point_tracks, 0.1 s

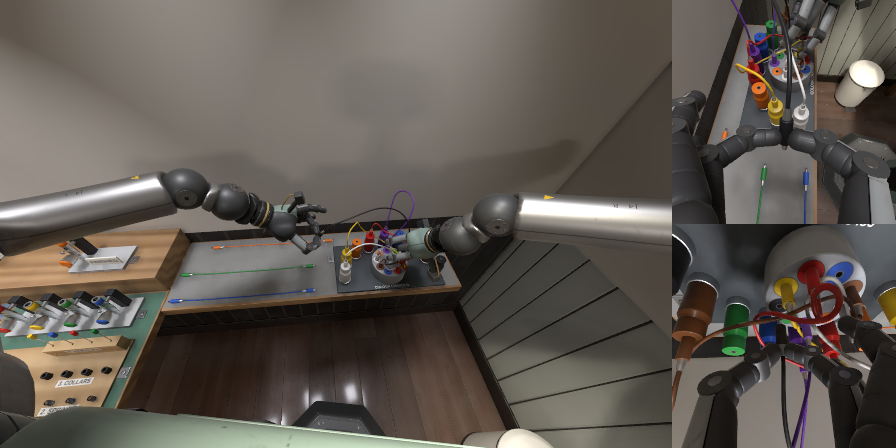R 209 68 683, -17 19 97, -97 16 -20, 1, tips 0 -11 144, 23 57 147, 0 8 146, -23 50 147. L -43 33 603, 76 33 56, 13 76 -63, 4, tips 0 12 129, 23 -78 145, 0 -9 130, -23 -87 142. Base. Camera 1512, 0 -69 -72
0: (427.6, 241.3, 0.566)
1: (408.3, 245.1, 0.685)
2: (401.8, 246.4, 0.680)
3: (0.000, -0.011, 0.144)
4: (0.023, 0.057, 0.147)
5: (0.000, 0.008, 0.146)
6: (-0.023, 0.050, 0.147)
10: (277.5, 219.8, 0.536)
11: (318.9, 239.0, 0.595)
12: (318.1, 231.8, 0.610)
13: (0.000, 0.012, 0.129)
14: (0.023, -0.078, 0.145)
15: (0.000, -0.009, 0.130)
16: (-0.023, -0.087, 0.142)
base: (0.000, 0.000, 0.000)

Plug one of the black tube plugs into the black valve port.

0: (427.1, 240.8, 0.569)
1: (407.9, 245.5, 0.686)
2: (401.9, 246.7, 0.682)
3: (0.000, -0.003, 0.141)
4: (0.023, 0.058, 0.147)
5: (0.000, -0.003, 0.141)
10: (277.6, 219.7, 0.536)
11: (318.8, 238.4, 0.597)
12: (318.2, 232.3, 0.609)
13: (0.000, -0.003, 0.120)
15: (0.000, 0.018, 0.105)
16: (-0.023, -0.089, 0.140)
